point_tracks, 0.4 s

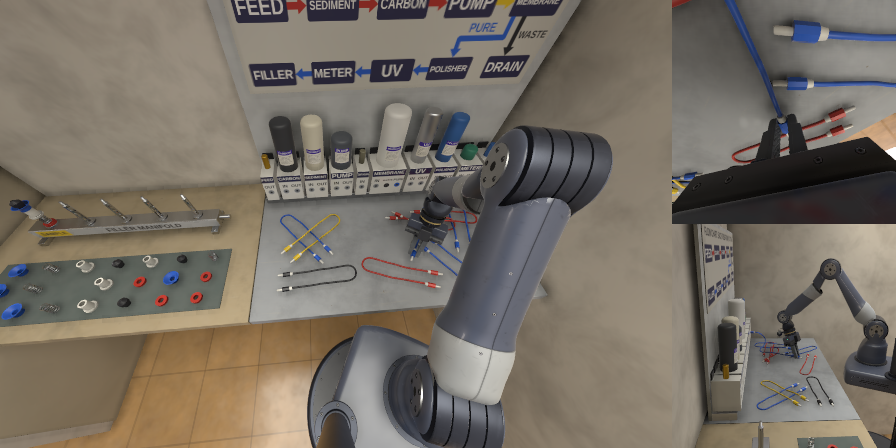R 257 90 734, -17 80 57, 88 38 -27, 13. Base. Head 23 54. Camera 678, 0 -58 -81
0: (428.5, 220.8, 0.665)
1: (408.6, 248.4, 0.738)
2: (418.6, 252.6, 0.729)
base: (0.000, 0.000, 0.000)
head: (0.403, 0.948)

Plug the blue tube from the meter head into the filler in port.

0: (442.3, 224.2, 0.577)
1: (414.1, 250.0, 0.659)
2: (419.4, 255.1, 0.651)
head: (0.400, 0.946)
